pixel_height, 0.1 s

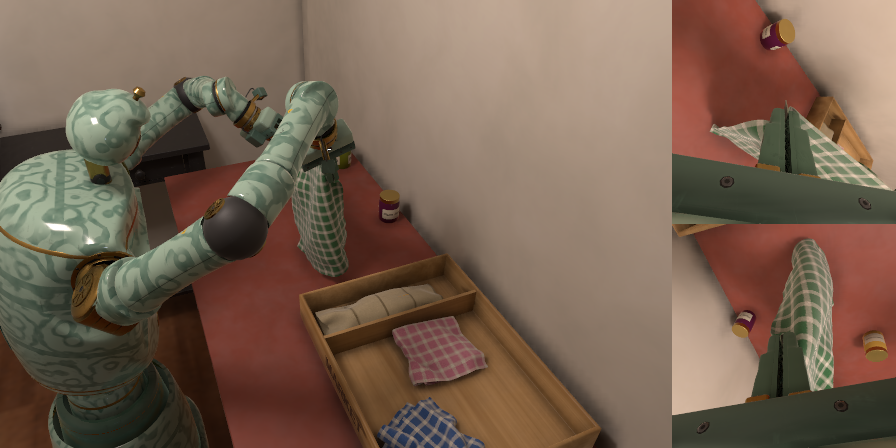R -13 600 971, 15 92 36, -90 28 -34, 2. L -106 650 1163, 74 67 4, 57 -59 -57, 2. Base. Camera 906, 0 60 80, 100 1 0

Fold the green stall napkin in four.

R329168316495501496499 L295157238487493496499 B500500500
